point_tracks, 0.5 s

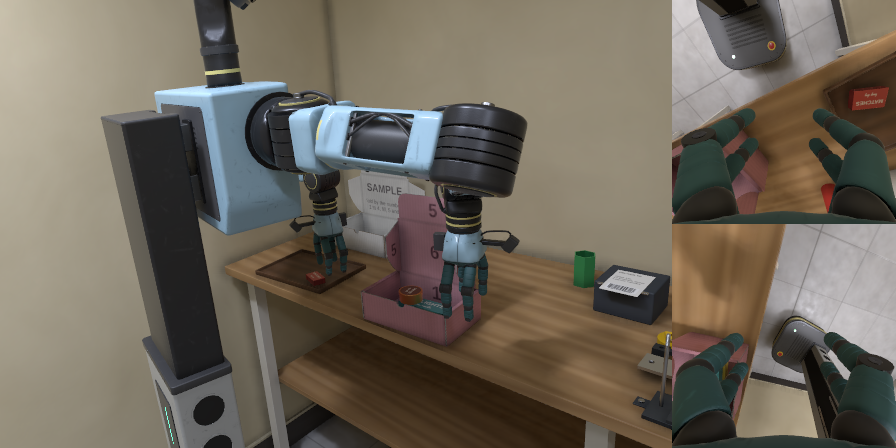R 233 135 954, 10 95 30, -47 31 -83, 84, tips 19 -50 131, 19 50 131, -19 50 131, -19 -50 131. L -11 97 1324, 10 95 31, -30 -26 92, 59, tips 19 38 131, 19 -38 131, -19 -38 131, -19 37 131. Base. Camera 1410, -10 -95 -31
0: (462.9, 235.2, 0.917)
1: (472.0, 286.2, 0.997)
2: (456.7, 311.1, 0.911)
3: (0.019, -0.050, 0.131)
4: (0.019, 0.050, 0.131)
5: (-0.019, 0.050, 0.131)
6: (-0.019, -0.050, 0.131)
10: (325.3, 216.2, 1.288)
11: (326.0, 256.9, 1.361)
12: (335.3, 267.4, 1.288)
13: (0.019, 0.038, 0.131)
14: (0.019, -0.038, 0.131)
15: (-0.019, -0.038, 0.131)
16: (-0.019, 0.037, 0.131)
base: (0.000, 0.000, 0.000)

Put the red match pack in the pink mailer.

0: (462.8, 235.3, 0.917)
1: (472.1, 286.1, 0.997)
2: (456.7, 311.2, 0.911)
10: (318.8, 212.3, 1.327)
11: (314.3, 253.6, 1.393)
12: (334.1, 260.3, 1.334)
14: (0.019, -0.039, 0.131)
15: (-0.019, -0.039, 0.131)
16: (-0.019, 0.038, 0.131)
